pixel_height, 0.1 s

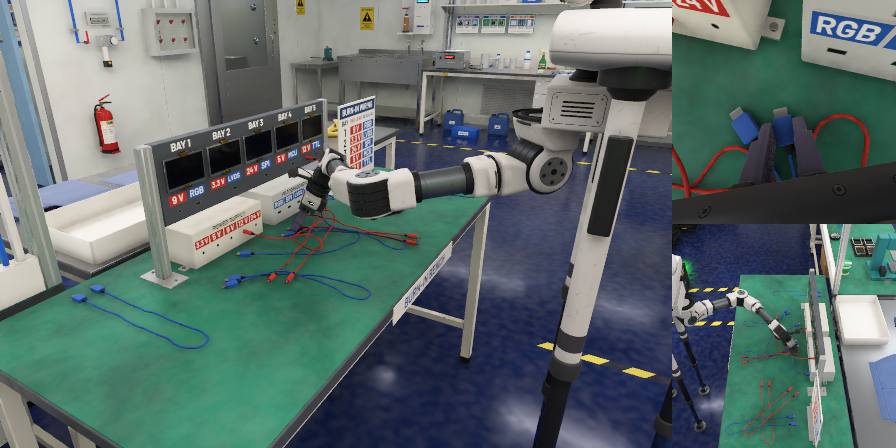R -123 567 1315, -50 87 5, 6 -2 100, 19. Base. Camera 587, 0 39 92, 100 1 0

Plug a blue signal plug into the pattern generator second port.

R296223022500500500491 B500500500
